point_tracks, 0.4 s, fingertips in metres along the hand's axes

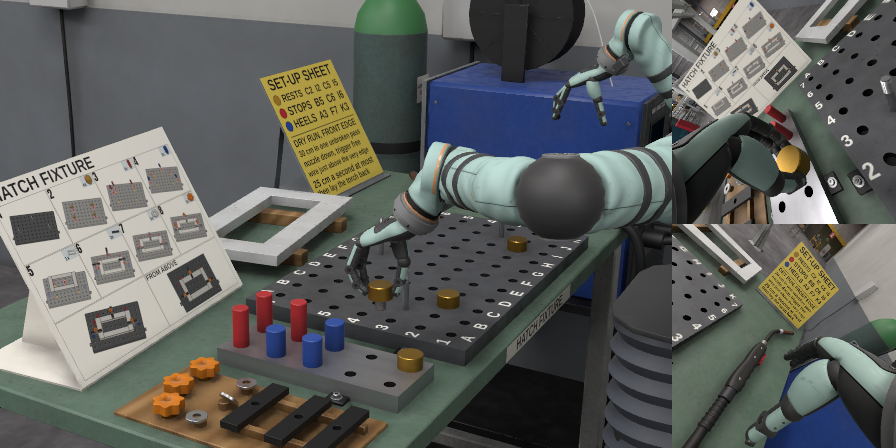R 485 -211 2012, 0 95 32, -82 -18 54, 81, tips 13 -10 103, 18 89 104, 3 90 105. L 63 88 1420, 1 95 31, 94 10 -34, 29, tips 13 -18 104, 18 -60 106, 3 -59 105. Base. Camera 623, 0 -95 -32
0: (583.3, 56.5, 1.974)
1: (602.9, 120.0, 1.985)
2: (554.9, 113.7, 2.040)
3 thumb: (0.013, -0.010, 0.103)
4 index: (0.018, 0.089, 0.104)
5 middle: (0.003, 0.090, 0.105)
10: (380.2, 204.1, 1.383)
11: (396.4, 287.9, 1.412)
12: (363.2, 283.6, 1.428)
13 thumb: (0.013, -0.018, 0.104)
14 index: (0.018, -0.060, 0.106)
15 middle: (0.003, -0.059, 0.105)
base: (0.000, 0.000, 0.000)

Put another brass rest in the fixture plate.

0: (583.5, 56.6, 1.975)
1: (603.1, 120.1, 1.985)
2: (555.1, 113.7, 2.040)
10: (373.6, 182.4, 1.479)
11: (382.8, 261.1, 1.510)
12: (362.5, 257.0, 1.526)
13 thumb: (0.015, -0.035, 0.101)
14 index: (0.018, -0.048, 0.103)
15 middle: (0.003, -0.055, 0.103)
